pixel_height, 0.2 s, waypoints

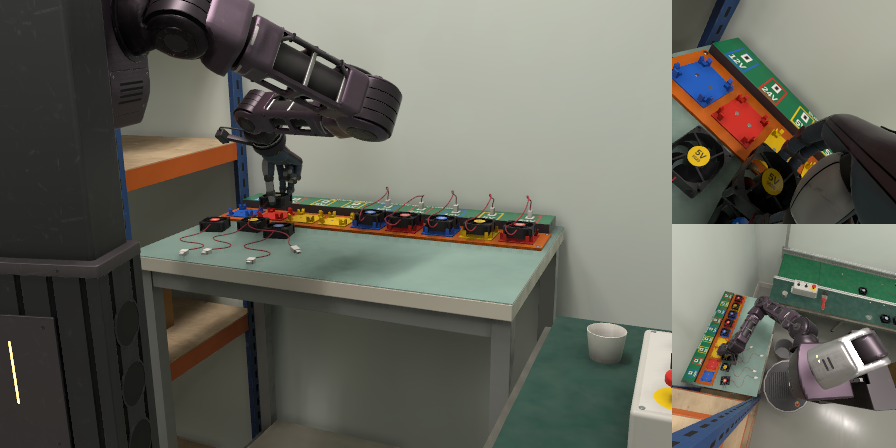R -122 304 1401, 1 100 1, 38 -1 93, 45, tips 13 10 105, 20 68 105, 6 68 105, -8 35 47, -18 35 43. Base. Camera 379, -1 25 97, 100 3 0

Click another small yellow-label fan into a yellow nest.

R309193072499507500486t501521497i499490499m500490498r499501499l501499500 B500500500
